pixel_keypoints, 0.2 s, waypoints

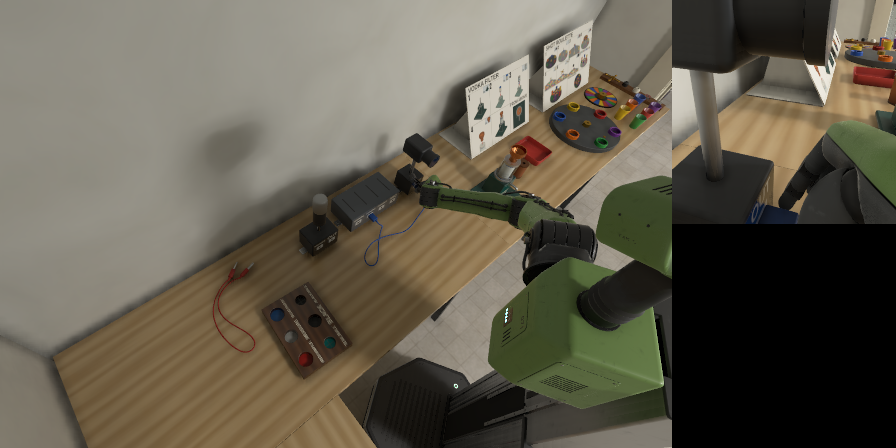R 316 -139 1433, -32 10 94, 78 -53 33, 9, tips 10 34 123, 14 71 127, 6 45 63, -10 43 56. Base. Camera 1130, 6 -57 -82

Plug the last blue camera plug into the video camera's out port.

R606437469585451472593441473t503489501i501504498m500499505r500499505 B500500500
